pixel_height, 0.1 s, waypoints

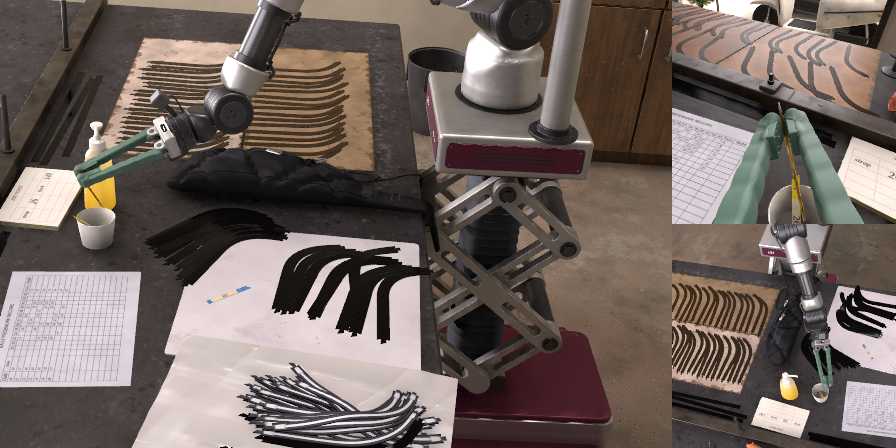R -352 887 1585, -87 35 -35, -46 -28 84, 1. Camera 1037, 4 52 86, 100 -7 0

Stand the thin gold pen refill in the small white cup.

R085200103495502498499
